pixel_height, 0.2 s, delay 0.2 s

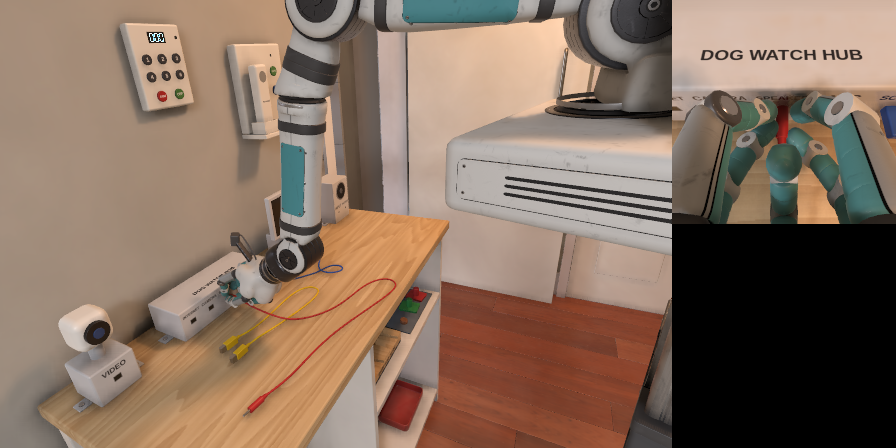R -269 469 729, -70 60 40, 71 65 27, 21, tips 0 -22 147, 21 -7 147, 3 11 147, 13 -17 94, -8 -9 149. Base. Camera 512, -3 39 92, 100 9 0

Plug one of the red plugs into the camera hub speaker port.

R235294044501500501494t500500499i500500499m498487494r500500500l495514499 B501500500
